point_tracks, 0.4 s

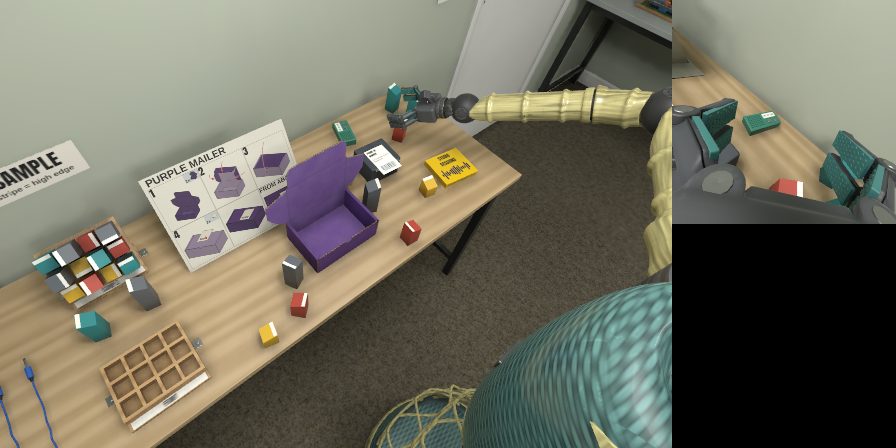R 198 -386 1316, -82 -17 54, 43 -82 39, 112. Base. Camera 1053, 4 -56 -83
0: (429.4, 106.9, 1.251)
1: (387.4, 120.7, 1.290)
2: (402.1, 92.7, 1.342)
base: (0.000, 0.000, 0.000)

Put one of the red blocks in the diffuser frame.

0: (434.2, 95.5, 1.257)
1: (392.8, 111.4, 1.297)
2: (406.7, 85.7, 1.356)
